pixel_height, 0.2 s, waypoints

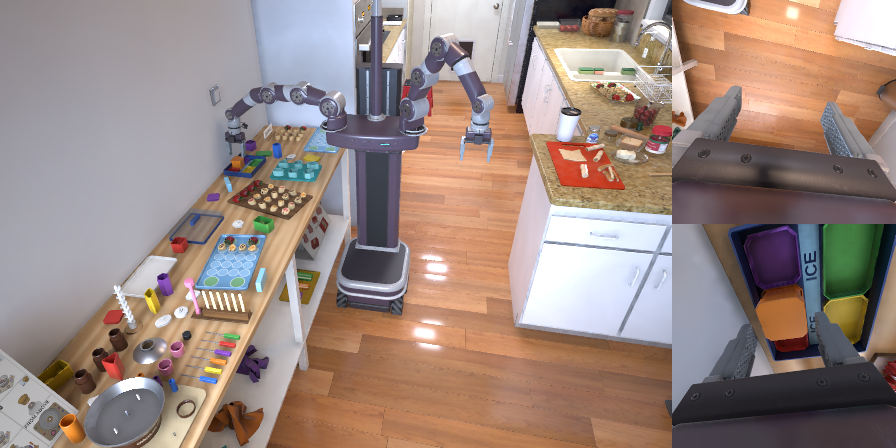R -589 1071 2204, -8 99 -7, 95 5 -30, 70. L 525 860 1643, 0 100 0, 97 0 -22, 94. Base. Camera 1154, -3 58 82, 100 5 0

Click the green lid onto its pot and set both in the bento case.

R240150090501524498500 L474157293500500500500 B500500500
